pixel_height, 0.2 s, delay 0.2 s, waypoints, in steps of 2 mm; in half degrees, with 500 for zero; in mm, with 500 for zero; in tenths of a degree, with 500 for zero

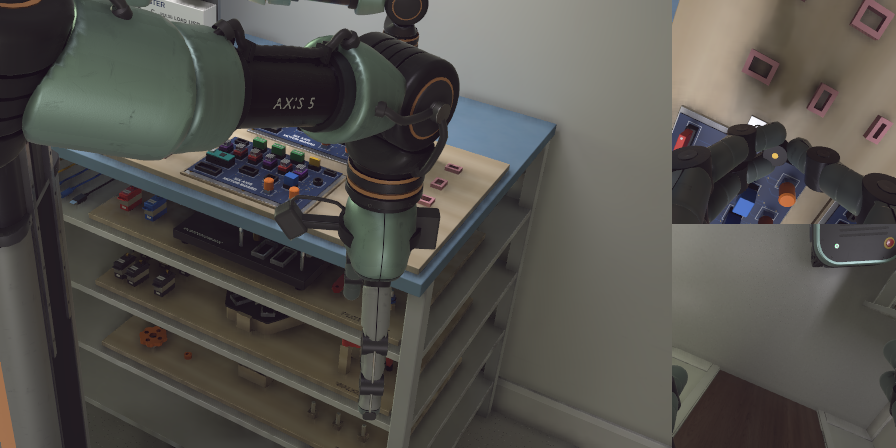R 60 515 601, 0 100 0, 0 0 100, 126, tips 0 -75 146, 12 74 147, -12 74 147. L 141 726 1396, 0 100 1, -8 1 -100, 3, tips 0 10 144, 12 -7 145, -12 -13 146. Base. Camera 1584, 4 55 83, 100 -6 0

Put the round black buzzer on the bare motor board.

R366338535500500500500 L341146430503534500499t500500501i500496501m500505498 B500500500
